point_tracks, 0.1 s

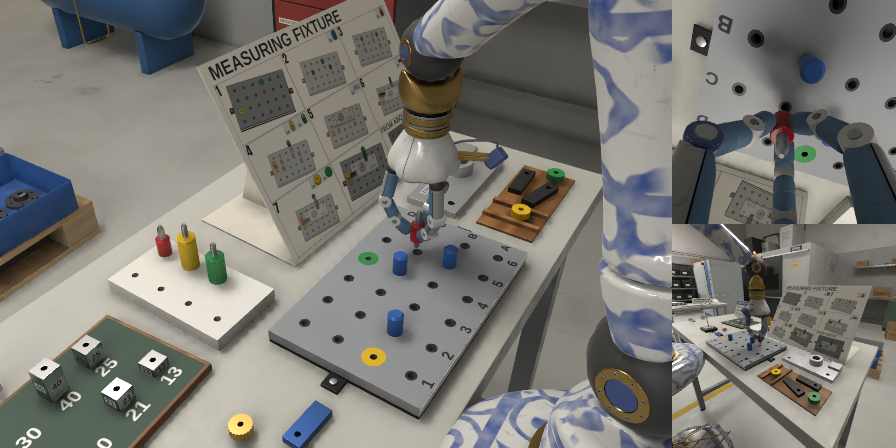R 113 2 879, 1 81 59, -64 46 -62, 14, tips 0 -16 146, 12 7 146, -13 8 146. Base. Camera 593, -1 -80 -60
0: (423.7, 148.0, 0.808)
1: (424.5, 219.0, 0.890)
2: (410.5, 230.4, 0.869)
3: (0.000, -0.016, 0.146)
4: (0.012, 0.007, 0.146)
5: (-0.013, 0.008, 0.146)
base: (0.000, 0.000, 0.000)

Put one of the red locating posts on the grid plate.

0: (423.3, 149.2, 0.809)
1: (421.5, 222.2, 0.886)
2: (413.3, 229.0, 0.874)
3: (0.000, -0.007, 0.142)
4: (0.002, 0.000, 0.140)
5: (-0.003, 0.001, 0.140)
